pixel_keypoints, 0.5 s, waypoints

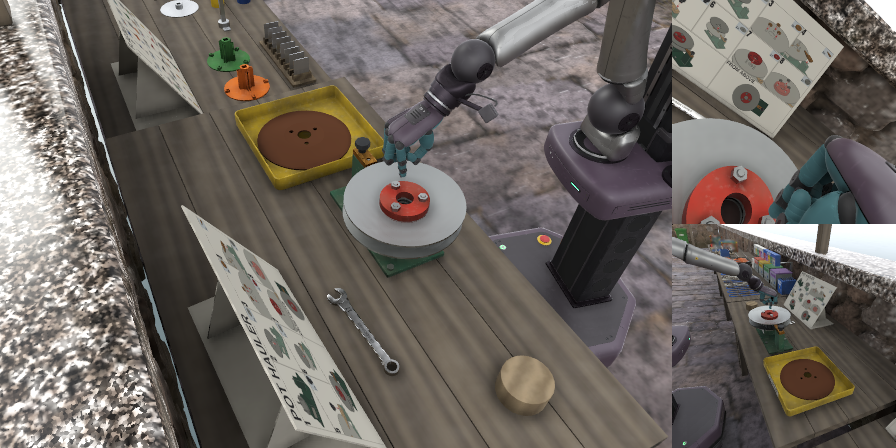R 131 -104 1066, -9 71 70, -89 26 -37, 0, tips 21 44 80, 18 47 124, 6 43 74, -10 40 66, -22 39 60. Base. Camera 1674, 1 -68 -73

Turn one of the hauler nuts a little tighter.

R584347508573423504564426503t500500500i500500500m500500500r500500500l500500500 B500500500
